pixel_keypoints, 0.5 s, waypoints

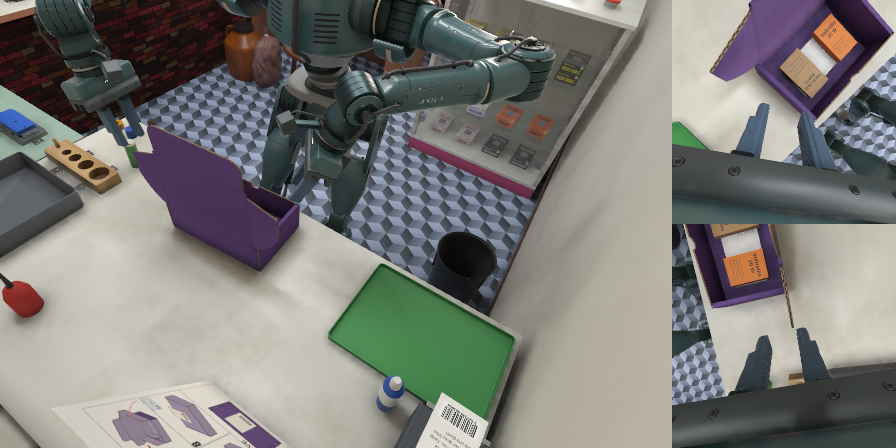R -391 -169 754, 14 75 65, -47 63 -62, 29. L -69 -66 725, -49 57 66, -3 -76 64, 33. Base. Camera 1495, 8 -66 -74

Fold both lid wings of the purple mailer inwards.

R257260460 L496457375462483405447509408 B500500500
